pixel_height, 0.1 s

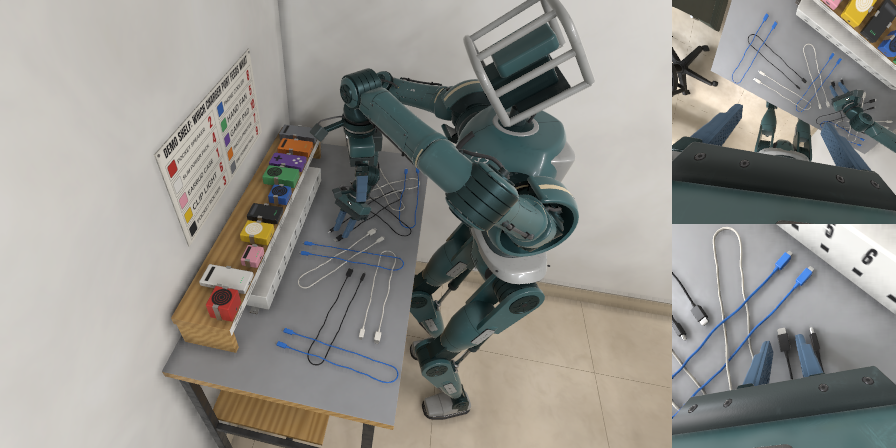R 8 1029 994, -39 86 -33, -66 -1 75, 33. L 42 596 735, 0 100 0, -8 0 100, 110. Base. Camera 1060, -1 71 71, 100 1 0

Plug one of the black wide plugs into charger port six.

R340232023501499500500 L357177464 B500500500
